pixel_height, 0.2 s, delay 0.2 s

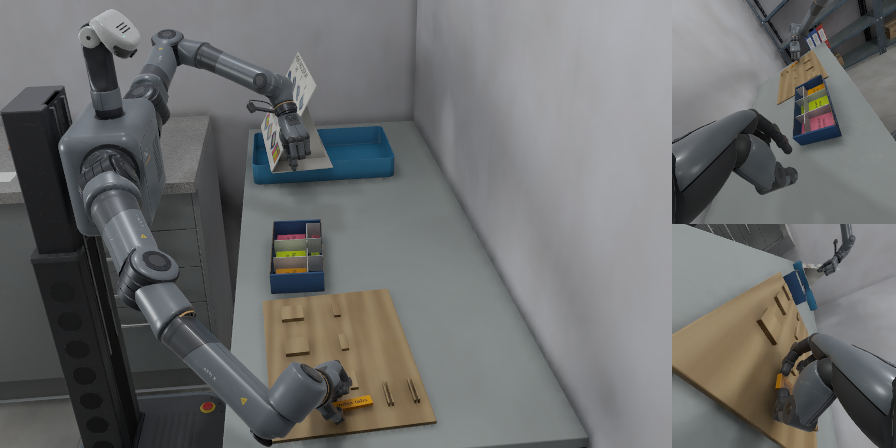R -16 893 943, 44 88 16, -7 -15 99, 8, tips 17 29 107, 25 61 109, 6 45 65, -13 42 58. L -137 738 1737, 4 100 -7, -46 8 88, 10, tips 17 -28 124, 25 -65 125, 6 -44 75, -13 -40 67. Base. Camera 909, -1 47 88, 100 3 0

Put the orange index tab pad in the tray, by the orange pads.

R339393044500500500498t501500500i500497499m500499503r500500502 L293162170500500500501t500500500i500500500m500500501r500499500 B500500500
